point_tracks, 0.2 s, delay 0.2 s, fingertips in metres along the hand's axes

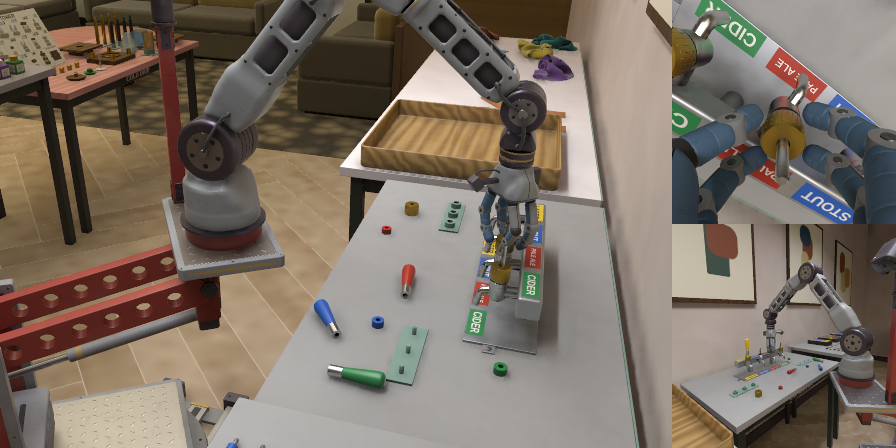R 313 27 1235, -1 90 44, -37 -41 83, 28, tips 18 -22 147, 18 22 147, -18 22 147, -18 -22 147. Base. Camera 700, 2 -89 -45
0: (512.6, 177.8, 1.182)
1: (511.9, 243.5, 1.215)
2: (496.8, 232.3, 1.255)
3 thumb: (0.018, -0.022, 0.147)
4 index: (0.018, 0.022, 0.147)
5 middle: (-0.018, 0.022, 0.147)
6 ring: (-0.018, -0.022, 0.147)
base: (0.000, 0.000, 0.000)

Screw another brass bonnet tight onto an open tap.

0: (512.8, 178.1, 1.182)
1: (517.3, 241.2, 1.225)
2: (491.6, 235.2, 1.245)
3 thumb: (0.018, -0.023, 0.147)
6 ring: (-0.018, -0.022, 0.146)
